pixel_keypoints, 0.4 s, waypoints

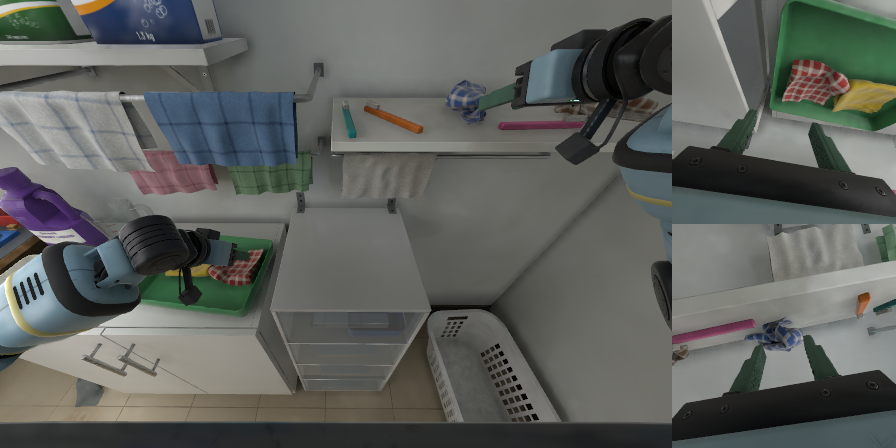R 274 -199 364, -12 -25 96, -99 9 -10, 51. L -259 75 546, 8 21 98, -99 -9 10, 69. Base. Head 0 43. Camera 1398, 0 -73 -68

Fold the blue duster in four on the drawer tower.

R720289630665323589631326592 L360538500 B500500500
